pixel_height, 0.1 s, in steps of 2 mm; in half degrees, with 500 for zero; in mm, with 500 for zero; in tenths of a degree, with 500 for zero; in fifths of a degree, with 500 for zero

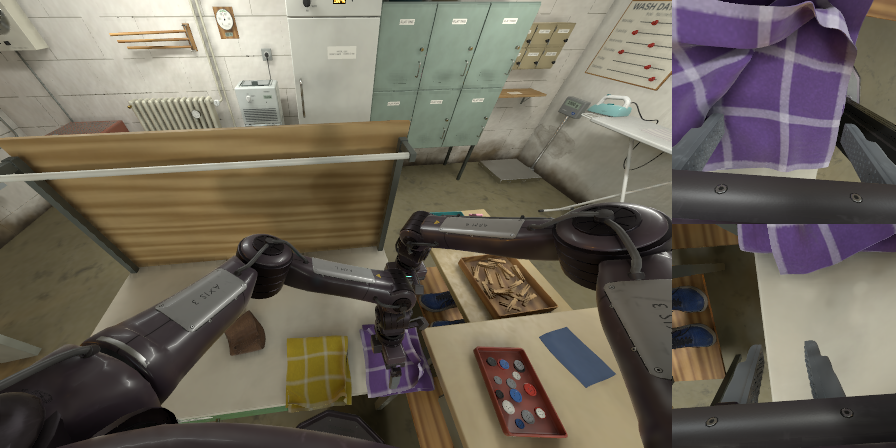R 204 665 373, 0 100 0, -99 0 -13, 36. L 141 722 175, 4 97 -25, 12 -25 -96, 105. Base. Head 9 45. Camera 1551, 0 70 71, 100 0 0

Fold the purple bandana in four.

R398287443 L383356412498500500501 B500500500
